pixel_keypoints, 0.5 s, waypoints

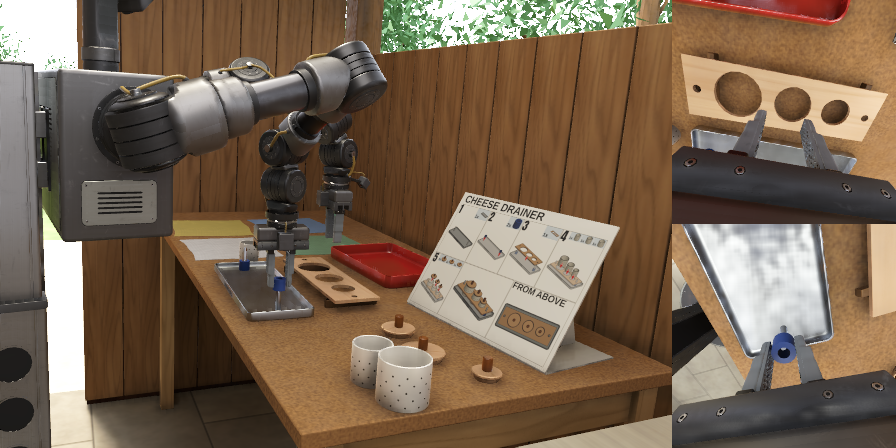R -121 122 1313, -6 98 19, 95 -1 32, 27. L -7 29 1537, -6 98 19, 35 20 -91, 44. Base. Camera 458, 6 -98 -19

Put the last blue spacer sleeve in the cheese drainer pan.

R445507501433590502451588501 L499445500 B500500500
